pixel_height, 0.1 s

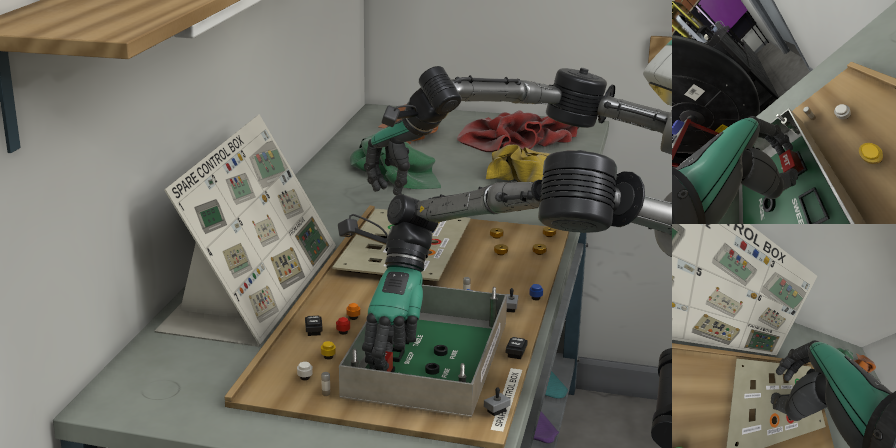R 82 711 1884, 0 100 1, -69 -1 72, 26, tips 15 26 124, 24 68 125, 6 67 125, -10 40 66, -21 39 60. L 58 845 1500, -1 100 -2, 32 2 95, 26, tips 16 -25 123, 26 -66 125, 9 -66 124, -10 -43 56, -22 -41 51. Base. Camera 898, -1 38 92, 100 2 0

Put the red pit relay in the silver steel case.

R388185186500500500499t500501500i500500500m500500500r500500500l500500500 L383355054500500500502t501500500i500497500m501498500r500500500l500500500
